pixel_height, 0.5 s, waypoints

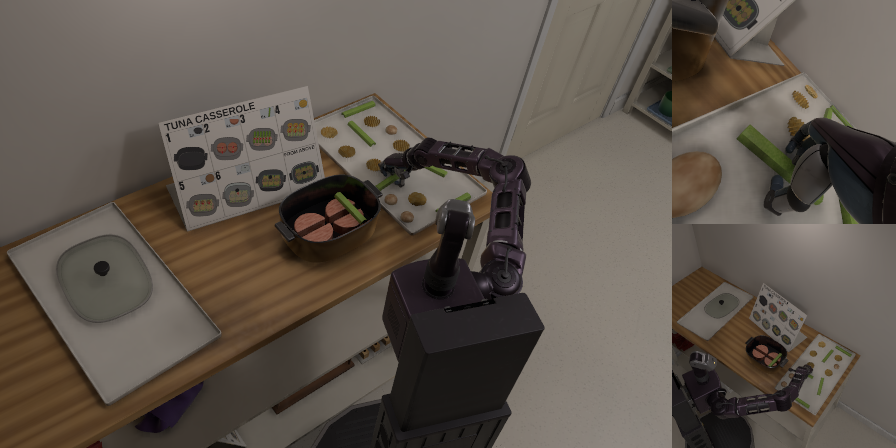R 254 1396 1440, -1 100 1, -69 -1 72, 20, tips 14 17 91, 14 62 92, 5 36 62, -8 33 56, -18 33 50. Base. Camera 1398, 5 74 67, 100 -6 0

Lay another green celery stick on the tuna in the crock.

R390181000501500501493t500505500i500495500m500500500r500500499l500500499 B500499499
